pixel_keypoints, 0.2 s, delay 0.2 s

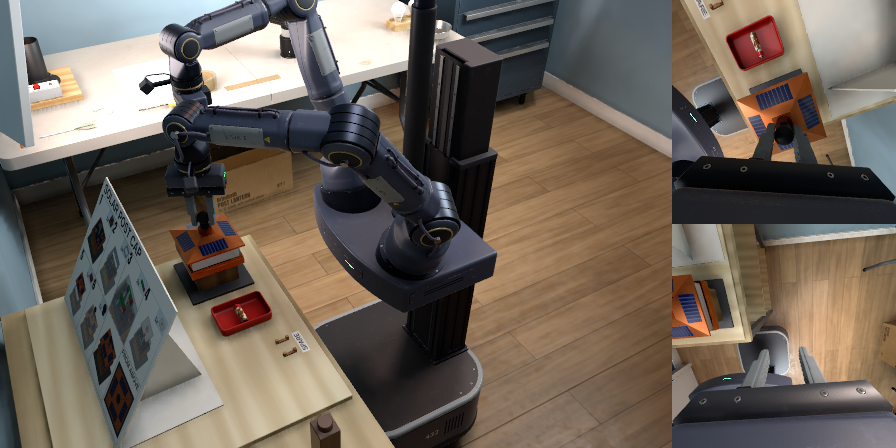R -320 -201 1458, 1 78 63, -48 -54 69, 42. L -273 -12 1308, 1 78 62, -100 3 -3, 25. Base. Camera 978, -1 -78 -62

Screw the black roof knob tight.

R352297500365377500356360500 L359418500362484509372497491
